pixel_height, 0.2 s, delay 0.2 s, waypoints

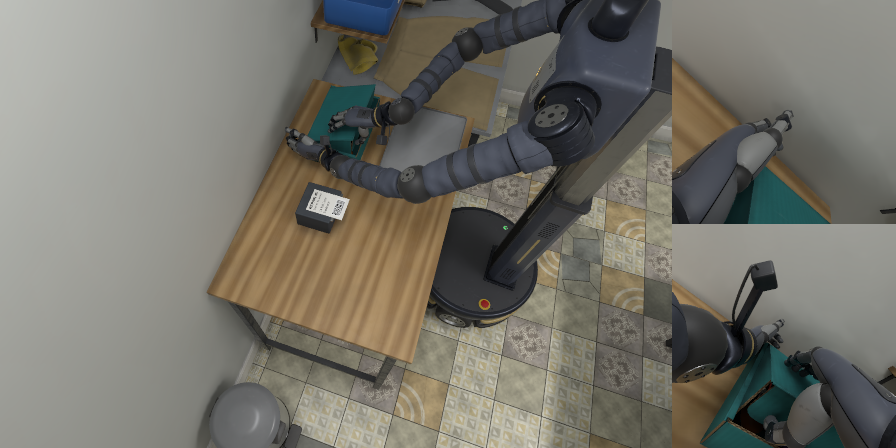R 23 1105 888, -26 96 10, -90 -27 33, 78, tips 18 13 121, 21 106 124, 4 106 124, -12 105 122, -28 103 103. L -112 1128 944, -6 12 99, 95 -28 9, 0, tips 64 -96 80, 23 -81 105, 5 -84 111, -13 -79 106, -32 -69 91. Base. Camera 1217, -1 89 46, 100 1 0

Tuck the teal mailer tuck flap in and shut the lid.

R347136108499499497485t500502499i500497501m500498501r500500500l500500500 L306127088500500500500t500500501i500500500m500500500r500499501l501501500 B500500499
